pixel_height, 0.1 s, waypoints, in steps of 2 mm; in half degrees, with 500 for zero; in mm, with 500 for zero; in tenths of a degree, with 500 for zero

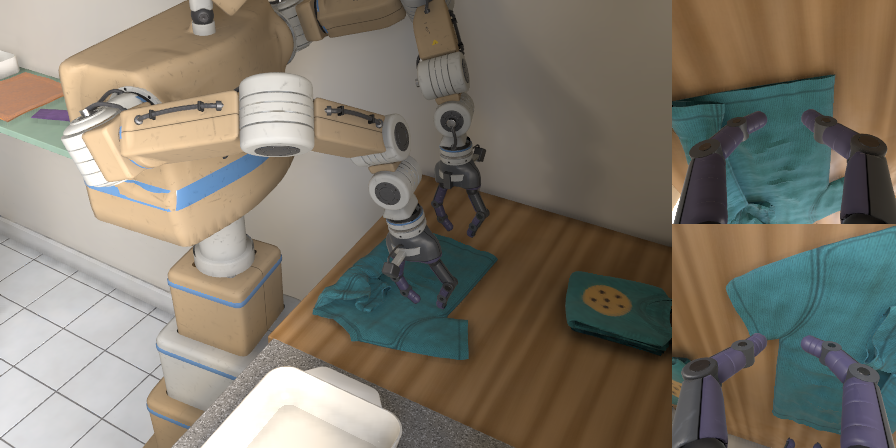R 153 755 840, 28 96 -4, -80 25 54, 32, tips 0 -24 146, 0 24 146. L 239 758 1050, 14 99 -8, 75 -15 -64, 32, tips 0 25 146, 0 -24 147. Base. Camera 1720, 0 58 81, 100 0 0

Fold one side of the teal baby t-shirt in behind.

R428296485499502499499t500500500i500501500 L460224483500501499500t500500500i500499500 B500500500
